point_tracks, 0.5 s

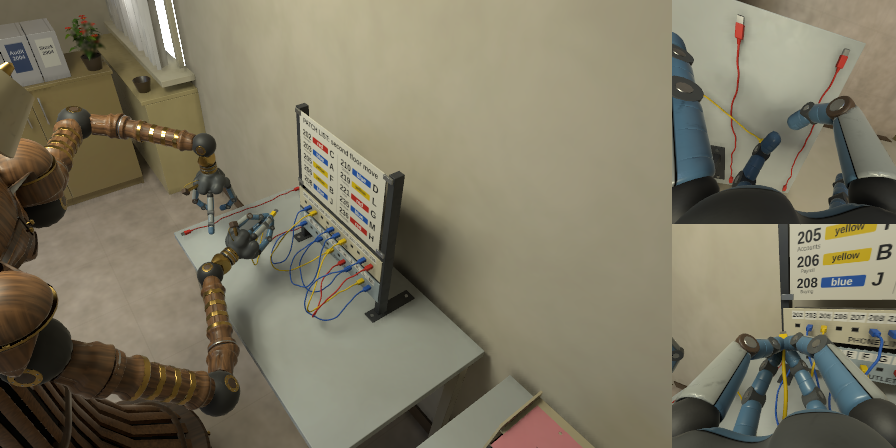R -239 -16 1624, 56 -62 54, 61 76 24, 2, tips 0 -10 178, 11 0 178, 0 11 178, -12 0 179. L -455 -55 1772, -1 76 65, -100 4 -7, 21, tips 0 20 162, 144 0 159, 0 -21 163, -146 0 157. Base. Camera 2049, 2 -76 -65
0: (243.7, 240.7, 1.559)
1: (264.7, 216.2, 1.621)
2: (268.7, 220.9, 1.626)
3: (0.000, -0.010, 0.178)
4: (0.011, 0.000, 0.178)
5: (0.000, 0.011, 0.178)
6: (-0.012, 0.000, 0.179)
10: (210.8, 182.9, 1.694)
11: (210.4, 208.8, 1.770)
12: (221.3, 208.4, 1.773)
13: (0.000, 0.020, 0.162)
14: (0.144, 0.000, 0.159)
15: (0.000, -0.021, 0.163)
16: (-0.146, 0.000, 0.157)
base: (0.000, 0.000, 0.000)

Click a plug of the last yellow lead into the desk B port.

0: (251.9, 240.3, 1.641)
1: (279.5, 224.3, 1.695)
2: (281.9, 229.3, 1.696)
3: (0.000, 0.002, 0.170)
4: (-0.010, 0.000, 0.165)
5: (0.000, -0.010, 0.165)
6: (0.010, 0.000, 0.165)
10: (210.9, 182.9, 1.693)
11: (210.5, 208.8, 1.770)
12: (221.4, 208.4, 1.772)
14: (0.146, 0.000, 0.157)
16: (-0.146, 0.000, 0.158)
